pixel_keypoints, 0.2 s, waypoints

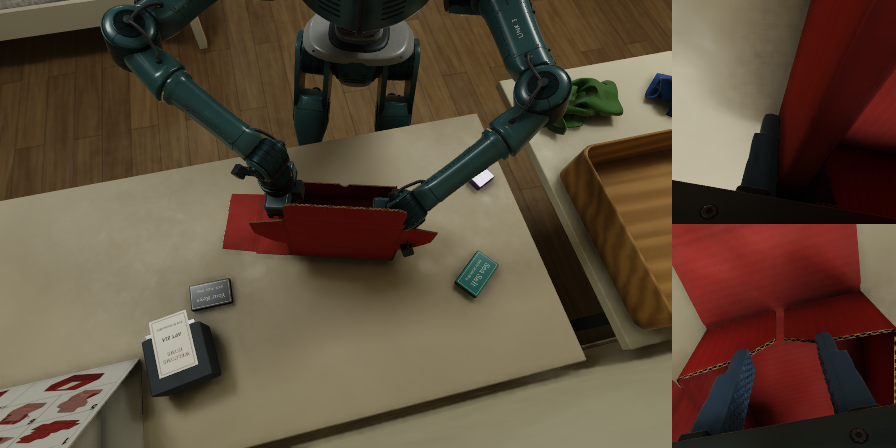R -103 -33 889, 9 39 92, 8 -92 38, 46. L 138 -35 949, 2 -5 100, -100 -7 1, 9. Base. Camera 896, 1 -38 -92

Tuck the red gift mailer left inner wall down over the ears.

R443443509452499509456461508 L559484532549482528558484528 B500500500
